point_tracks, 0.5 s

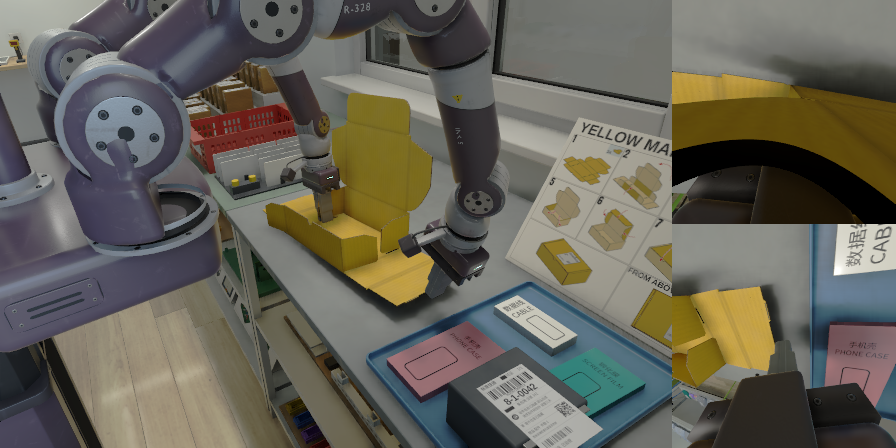R 167 107 790, -13 70 70, 53 65 -55, 0. L -26 -20 1142, 12 91 40, 52 28 -81, 7. Base. Camera 1323, -6 -88 -48
0: (457.2, 238.4, 0.706)
1: (431.0, 282.7, 0.796)
2: (438.7, 291.3, 0.785)
10: (317.5, 167.4, 1.094)
11: (327.0, 216.4, 1.131)
12: (321.4, 213.4, 1.153)
base: (0.000, 0.000, 0.000)

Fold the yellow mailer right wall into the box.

0: (439.5, 230.0, 0.735)
1: (418.4, 276.2, 0.822)
2: (425.9, 284.1, 0.810)
10: (317.4, 170.9, 1.099)
11: (327.0, 219.3, 1.137)
12: (322.9, 217.2, 1.154)
